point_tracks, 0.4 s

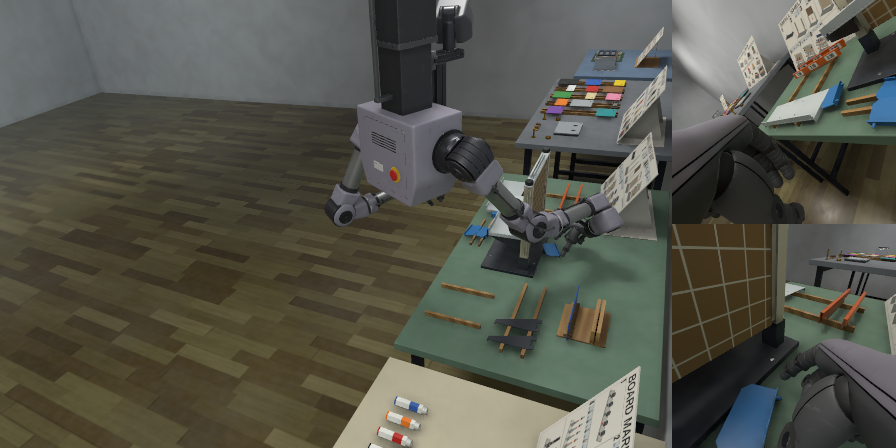R 822 78 1897, -41 74 53, 22 -48 85, 64, tips 15 -7 125, 25 100 126, 5 44 74, -11 40 66, -27 37 60. L 412 -96 2154, 26 71 65, -86 48 -18, 24, tips 15 -27 125, 22 -66 125, 5 -66 125, -11 -40 66, -27 -38 59. Base. Camera 1095, -10 -87 -49
0: (582.3, 219.8, 1.834)
1: (562.2, 250.4, 1.862)
2: (558.9, 238.5, 1.933)
3: (0.015, -0.007, 0.125)
4: (0.025, 0.100, 0.126)
5: (0.005, 0.044, 0.074)
6: (-0.011, 0.040, 0.066)
7: (-0.027, 0.037, 0.060)
10: (430.4, 177.5, 2.075)
11: (430.2, 202.2, 2.150)
12: (439.0, 197.2, 2.158)
13: (0.015, -0.027, 0.125)
14: (0.022, -0.066, 0.125)
15: (0.005, -0.066, 0.125)
16: (-0.011, -0.040, 0.066)
17: (-0.027, -0.038, 0.059)
base: (0.000, 0.000, 0.000)

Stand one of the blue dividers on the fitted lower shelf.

0: (579.2, 222.9, 1.842)
1: (559.4, 253.5, 1.870)
2: (556.2, 241.5, 1.941)
6: (-0.012, 0.040, 0.066)
7: (-0.027, 0.037, 0.059)
10: (430.5, 177.4, 2.075)
11: (430.3, 202.2, 2.150)
12: (439.2, 197.1, 2.158)
13: (0.015, -0.027, 0.124)
